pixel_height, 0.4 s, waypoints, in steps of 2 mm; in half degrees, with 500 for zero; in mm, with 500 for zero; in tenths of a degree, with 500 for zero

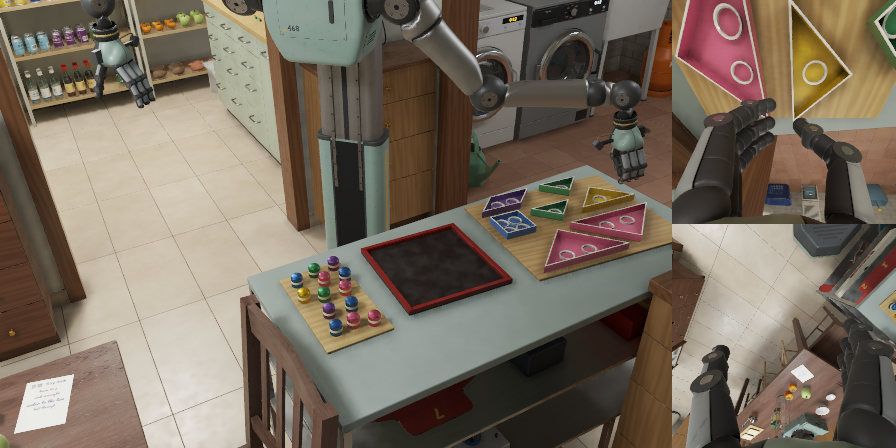R -578 563 1533, 0 100 0, 92 0 -39, 126, tips 0 -75 145, 23 74 147, 0 74 147, -23 74 147. L 761 883 1569, 16 99 -5, -19 8 98, 20, tips 0 20 145, 23 -18 146, 0 -18 146, -23 -18 146. Base. Camera 1817, -3 54 84, 100 6 0

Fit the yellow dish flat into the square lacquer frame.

R121095627500500500500 L615172469504483519501t500501500i500500500m500500500r500500500 B500500500
